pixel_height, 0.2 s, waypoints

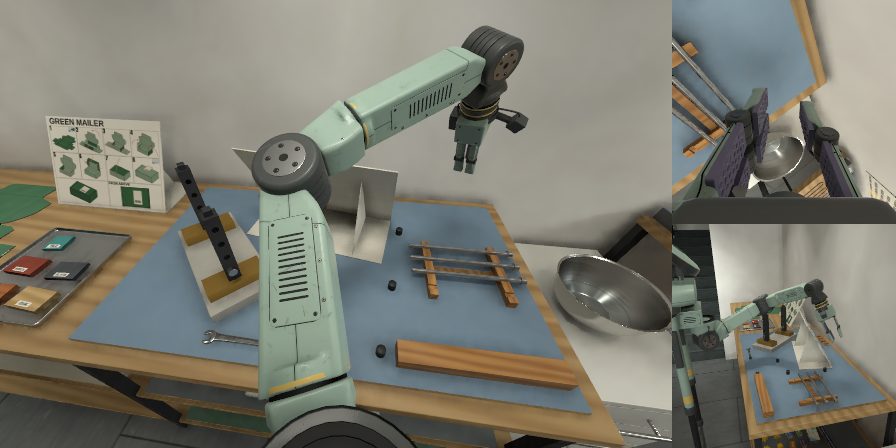R 315 285 561, 30 89 34, 49 -45 74, 30. Base. Camera 559, 0 66 75, 100 0 0

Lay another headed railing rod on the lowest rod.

R477176237488488507500 B500500500
